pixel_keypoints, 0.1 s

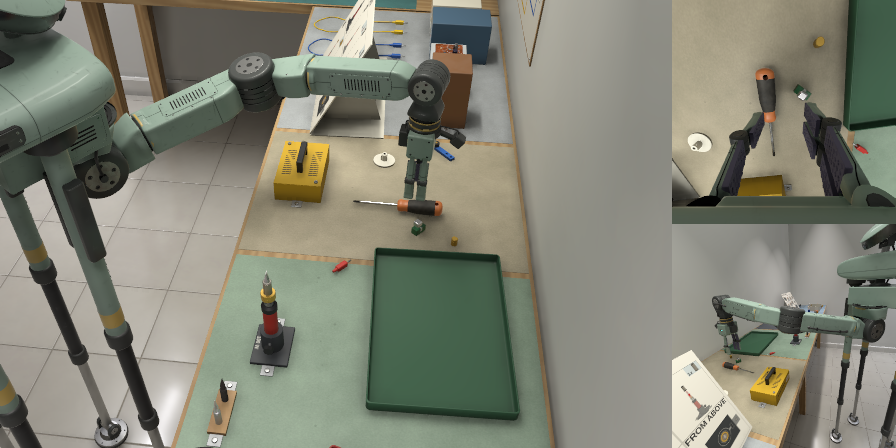R 174 -87 1479, -1 74 67, -24 65 -72, 50. Base. Camera 1038, 0 -74 -67

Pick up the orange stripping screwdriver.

R587370502584424501580454501 B500500500
